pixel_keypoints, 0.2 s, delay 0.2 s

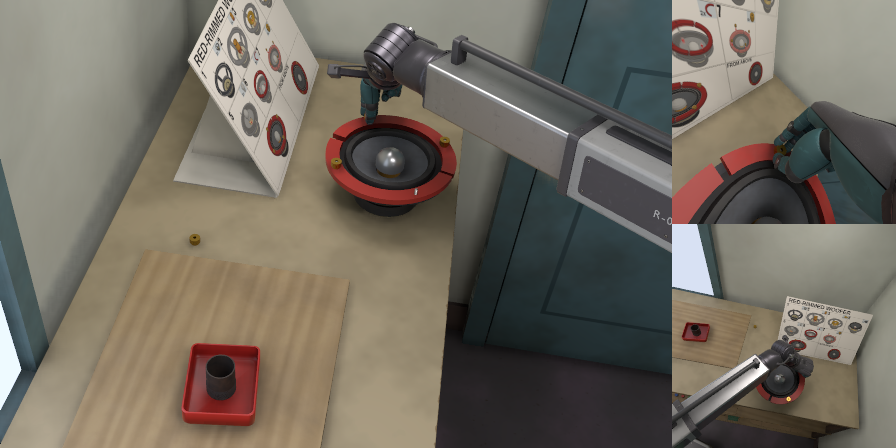R 59 -197 1567, -7 72 69, 2 -69 73, 8, tips 14 37 121, 24 59 122, 5 60 122, -8 29 65, -17 31 57. Base. Camera 1059, 7 -72 -70

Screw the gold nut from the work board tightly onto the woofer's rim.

R538249500527337504536330497t502508497i499497499m500496498r499500498l500500500 B500500500
